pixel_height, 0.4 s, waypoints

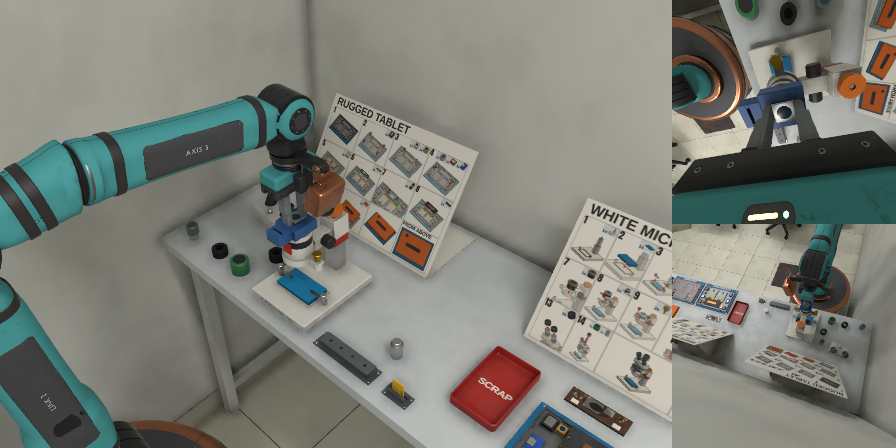R -103 711 932, 1 100 1, 69 -1 72, 29. Base. Camera 934, -2 62 78, 100 3 0

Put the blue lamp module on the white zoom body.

R294216217500500500471 B500500500
